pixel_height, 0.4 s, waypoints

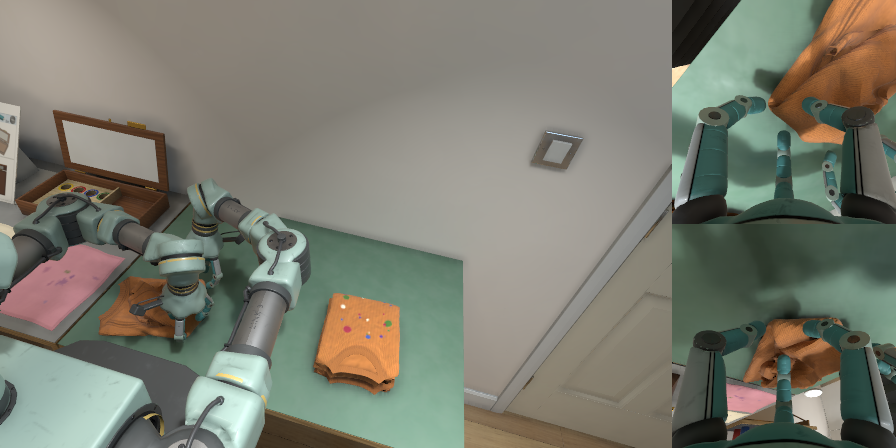R -276 767 682, -15 98 -11, -8 -13 -99, 49, tips 0 -32 147, 28 17 147, -28 16 147. L -275 767 543, -15 98 11, -89 -18 41, 48, tips 0 32 147, 28 -16 147, -27 -16 147. Base. Camera 819, 6 63 77, 100 -10 0

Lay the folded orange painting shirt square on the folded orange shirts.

R201284021500500500499t500500500i500500500m500500500 L186328023500500500499t500500500i501500500m500500500 B500500500
